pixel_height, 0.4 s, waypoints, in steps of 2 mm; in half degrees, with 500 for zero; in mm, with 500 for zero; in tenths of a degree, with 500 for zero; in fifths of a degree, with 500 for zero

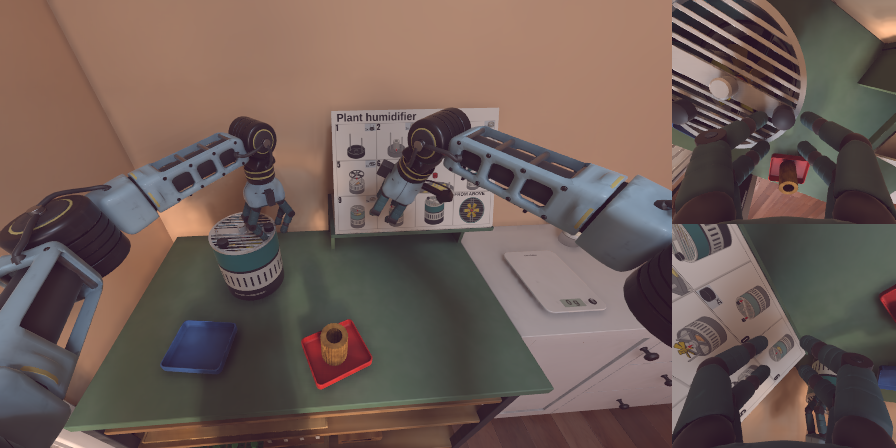R 109 338 484, -20 88 44, -39 34 -86, 32, tips 19 -24 131, 19 24 131, -19 24 131, -19 -24 131. L -157 408 491, 0 100 -1, 84 0 54, 33, tips 19 25 131, 19 -25 131, -19 -24 131, -19 23 131. Base. Head 16 39. Camera 1424, 0 63 78, 100 0 0

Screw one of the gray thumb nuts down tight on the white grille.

R384205543i500500500m500499500r500500500 L275222508500379500500i500500500m500500500r500500500 B500500500
